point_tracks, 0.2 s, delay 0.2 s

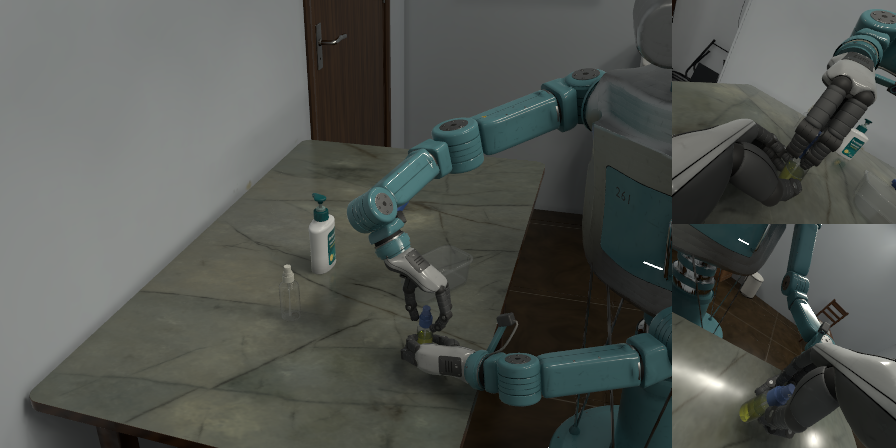R 163 170 1355, 5 89 45, 78 25 -57, 31, tips 15 24 125, 21 69 126, 4 69 125. L 165 213 1371, -11 -15 98, 99 -10 10, 22, tips 15 -28 124, 21 -66 125, 5 -65 124. Camera 866, -4 -89 -46
0: (425.8, 259.5, 1.300)
1: (413.5, 312.7, 1.369)
2: (437.3, 321.7, 1.340)
3: (0.015, 0.024, 0.125)
4: (0.021, 0.069, 0.126)
5: (0.004, 0.069, 0.125)
10: (441.6, 361.4, 1.253)
11: (436.4, 338.2, 1.373)
12: (413.7, 340.9, 1.369)
13: (0.015, -0.028, 0.124)
14: (0.021, -0.066, 0.125)
15: (0.005, -0.065, 0.124)

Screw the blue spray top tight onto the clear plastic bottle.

0: (425.6, 260.0, 1.300)
1: (414.0, 313.3, 1.368)
2: (435.8, 321.8, 1.341)
3: (0.015, 0.027, 0.125)
4: (0.021, 0.064, 0.126)
5: (0.004, 0.068, 0.126)
10: (441.5, 361.5, 1.254)
11: (432.3, 338.8, 1.373)
12: (417.6, 340.5, 1.370)
13: (0.018, -0.051, 0.116)
14: (0.020, -0.048, 0.119)
15: (0.005, -0.061, 0.123)
